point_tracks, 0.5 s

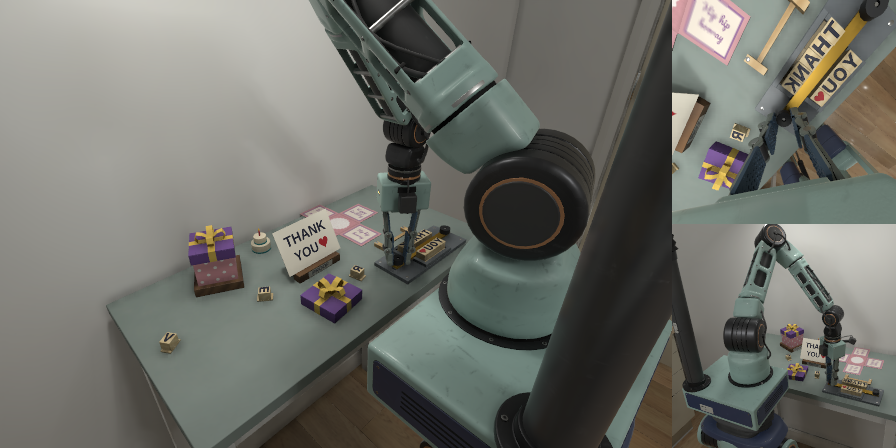R 136 66 850, 2 86 50, 100 -6 5, 24. Base. Camera 1358, -3 -86 -51
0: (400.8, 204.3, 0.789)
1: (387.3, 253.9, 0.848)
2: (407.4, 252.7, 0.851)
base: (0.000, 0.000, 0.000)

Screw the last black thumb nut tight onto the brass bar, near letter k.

0: (400.6, 203.2, 0.789)
1: (393.1, 251.4, 0.853)
2: (402.5, 252.7, 0.847)
